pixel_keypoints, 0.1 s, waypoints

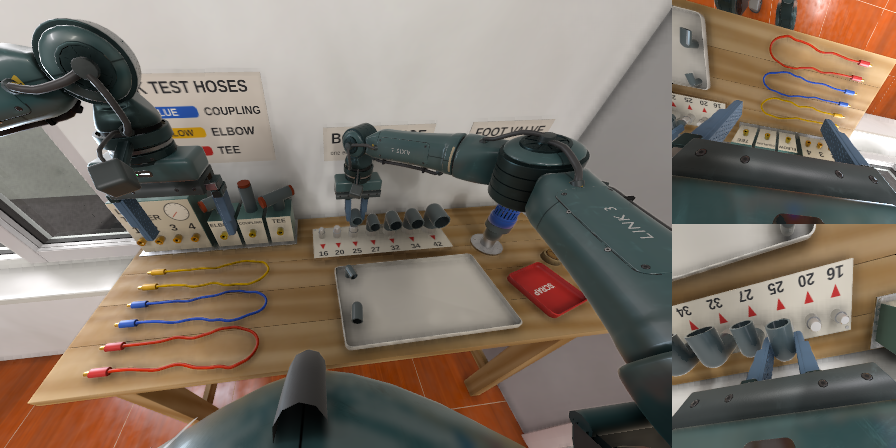R 53 -23 621, 0 75 66, -99 7 -8, 28. L -224 7 346, 0 75 66, -99 7 -8, 110. Base. Camera 480, 0 -75 -66

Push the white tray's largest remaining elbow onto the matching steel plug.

R520435514524490511512491513 L313394501 B500500500
